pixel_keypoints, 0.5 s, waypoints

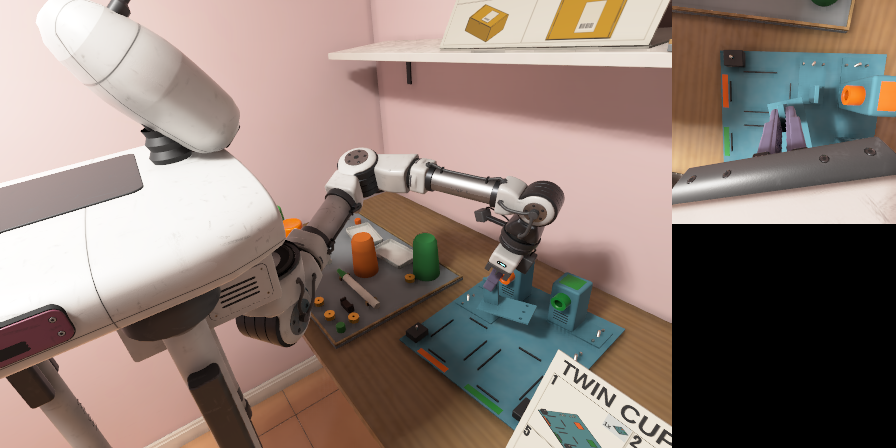R 336 127 825, -11 73 68, 63 -47 61, 7. Base. Camera 1508, -15 -87 -48

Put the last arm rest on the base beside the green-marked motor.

R739573451704625471710617462 B500500500
